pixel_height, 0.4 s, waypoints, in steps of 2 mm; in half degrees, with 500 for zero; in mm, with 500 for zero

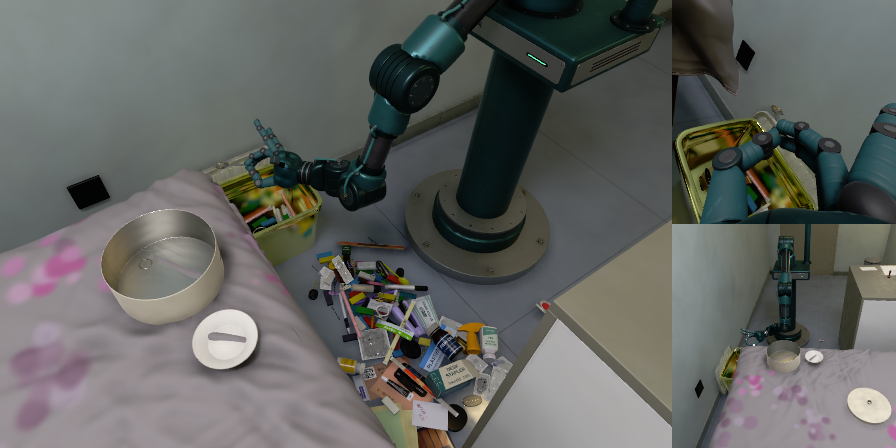R -223 909 959, -92 15 36, 22 -57 79, 0, tips 0 -9 139, 35 103 129, 12 -1 142, -12 1 141, -35 103 129. Camera 1346, 0 77 64, 100 0 0

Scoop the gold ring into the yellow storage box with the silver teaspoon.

R254175191492496480500t500506497i500502498m500488492r500498499l500502498
